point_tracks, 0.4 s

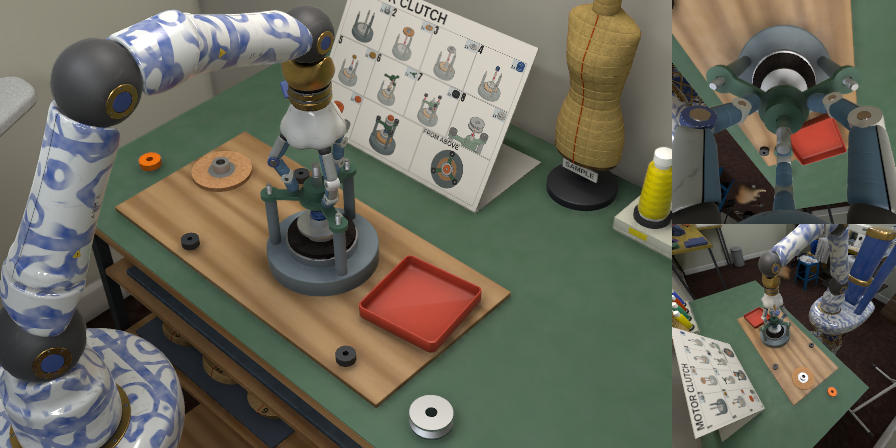R -27 -58 1465, 5 75 66, 99 3 -11, 55, tips 0 -36 147, 31 18 147, -31 18 147. Base. Camera 1872, -5 -75 -66
0: (311.4, 116.1, 1.386)
1: (291.3, 182.5, 1.469)
2: (342.2, 184.0, 1.461)
3: (0.000, -0.036, 0.147)
4: (0.031, 0.018, 0.147)
5: (-0.031, 0.018, 0.147)
base: (0.000, 0.000, 0.000)

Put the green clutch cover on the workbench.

0: (310.9, 116.2, 1.386)
1: (295.9, 182.8, 1.469)
2: (336.8, 183.9, 1.462)
3: (0.000, -0.030, 0.147)
4: (0.025, 0.014, 0.147)
5: (-0.025, 0.015, 0.147)
